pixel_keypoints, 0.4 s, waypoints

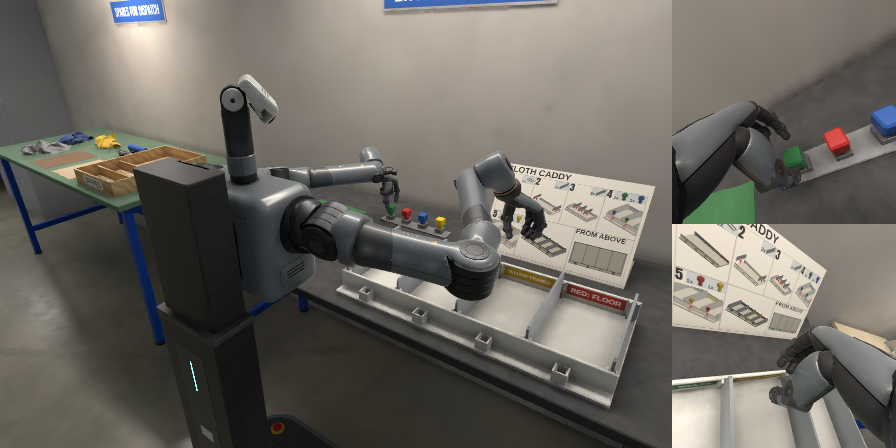R 487 23 1174, 3 90 42, 97 -12 19, 30, tips 17 23 124, 26 70 125, 6 70 125, -15 70 121. L 209 -87 1689, 11 92 38, -51 38 -78, 28, tips 17 -16 123, 26 -77 125, 6 -44 75, -13 -40 67. Base. Camera 728, -4 -90 -43

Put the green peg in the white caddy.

R686449500672513501687510499t500500500i500500500m500500500r500500500 L551428506549476503556469509t499501500i500500500m500500500r500499500
